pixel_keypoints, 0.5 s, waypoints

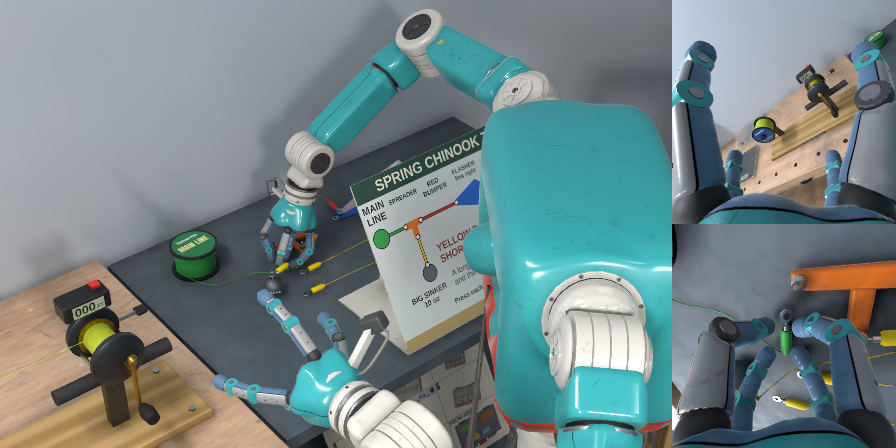R -98 65 2083, -24 88 41, 95 30 -8, 25, tips 0 -20 123, 19 0 123, 0 18 123, -20 0 123. L -67 141 1246, -64 -37 68, 76 -42 49, 126, tips 0 73 123, 73 0 123, 0 -73 123, -73 0 123. Base. Camera 1258, -3 -82 -57

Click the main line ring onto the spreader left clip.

R461469501434549501460561501t500500500i503500501m500503501r500500500 L508763500489642500386735500 B500500500
